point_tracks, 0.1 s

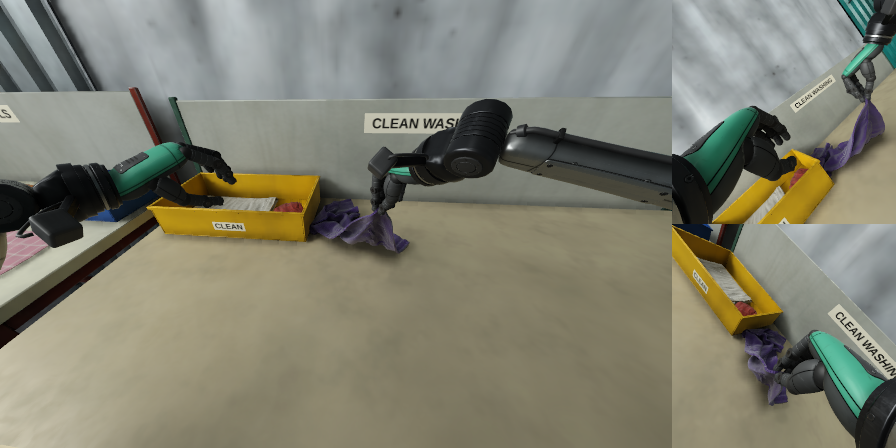R 88 -35 448, -8 66 75, -34 -72 60, 0, tips 15 40 125, 23 50 126, 3 49 125, -13 47 122, -28 49 110. L -201 -62 393, 48 25 84, -43 90 -2, 27, tips 15 -26 124, 21 -67 126, 4 -67 126, -12 -68 122, -28 -70 109. Base. Head 6 24. Camera 1254, -2 -82 -57
0: (396.1, 151.7, 0.358)
1: (381.5, 209.0, 0.441)
2: (377.0, 202.2, 0.454)
3: (0.015, 0.040, 0.125)
4: (0.023, 0.050, 0.126)
5: (0.003, 0.049, 0.125)
6: (-0.013, 0.047, 0.122)
7: (-0.028, 0.049, 0.110)
10: (136.8, 153.0, 0.292)
11: (214.7, 199.7, 0.393)
12: (226.3, 175.8, 0.394)
13: (0.015, -0.026, 0.124)
14: (0.021, -0.067, 0.126)
15: (0.004, -0.067, 0.126)
16: (-0.012, -0.068, 0.122)
17: (-0.028, -0.070, 0.109)
base: (0.000, 0.000, 0.000)
head: (0.098, 0.421)

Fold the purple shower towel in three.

0: (396.5, 137.5, 0.341)
1: (380.2, 198.9, 0.427)
2: (375.4, 192.0, 0.439)
3: (0.017, 0.062, 0.116)
4: (0.020, 0.037, 0.120)
5: (0.004, 0.045, 0.123)
7: (-0.027, 0.050, 0.110)
10: (136.5, 152.9, 0.292)
11: (214.6, 199.6, 0.393)
12: (226.1, 175.8, 0.394)
13: (0.015, -0.025, 0.125)
14: (0.021, -0.068, 0.125)
15: (0.004, -0.068, 0.126)
17: (-0.028, -0.069, 0.110)
